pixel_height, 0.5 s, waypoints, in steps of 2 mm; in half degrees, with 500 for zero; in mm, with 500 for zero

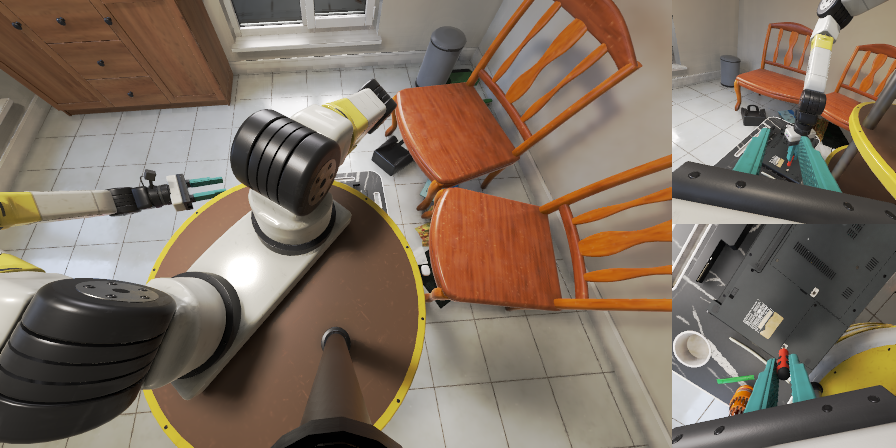R -108 990 441, 0 100 0, 82 0 -57, 16. L -393 669 397, 85 34 40, 43 0 -90, 40. Camera 1375, 0 93 36, 100 0 0

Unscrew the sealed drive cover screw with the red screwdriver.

R312211193500627500484 L220185353
